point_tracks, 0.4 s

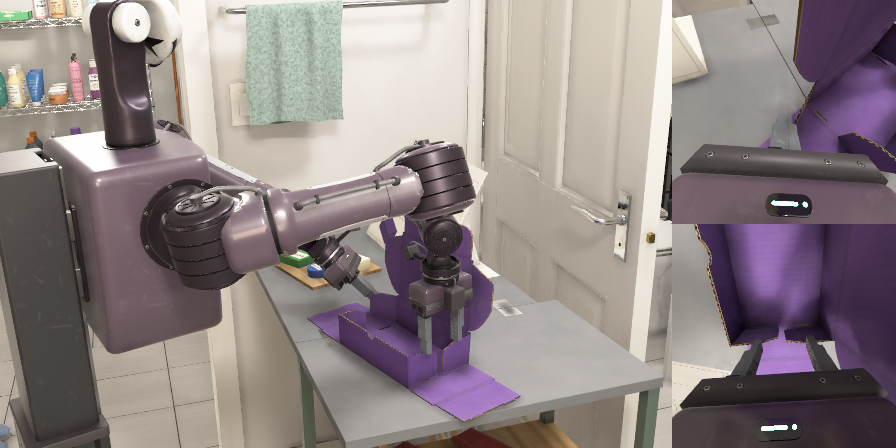R 190 210 1369, 5 94 33, 81 -23 53, 63. L 85 159 1639, 72 69 8, -19 32 -93, 0. Base. Camera 716, -4 -95 -32
0: (439.7, 278.2, 1.330)
1: (423.2, 346.5, 1.347)
2: (456.9, 332.2, 1.391)
10: (334.2, 258.5, 1.628)
11: (373.6, 298.2, 1.629)
12: (375.0, 294.4, 1.648)
base: (0.000, 0.000, 0.000)

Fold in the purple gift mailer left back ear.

0: (441.5, 286.4, 1.334)
1: (423.3, 354.5, 1.350)
2: (457.6, 340.5, 1.395)
10: (330.7, 266.1, 1.571)
11: (369.3, 308.7, 1.579)
12: (370.6, 304.4, 1.597)
base: (0.000, 0.000, -0.001)
